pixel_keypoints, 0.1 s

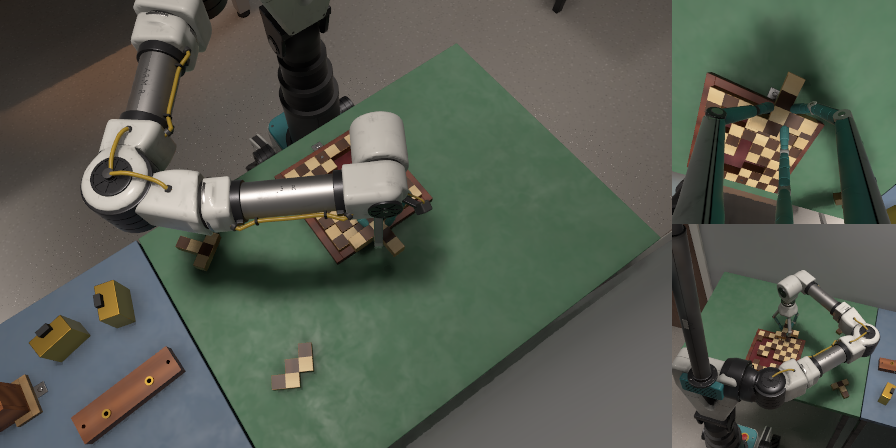R 79 8 968, 7 41 91, -86 48 -15, 31, tips 0 -24 200, 15 9 200, -20 13 200. Base. Camera 961, -7 -39 -92

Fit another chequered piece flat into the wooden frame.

R521410534531449529515462531t500510498i494493497m506493498 B500500500
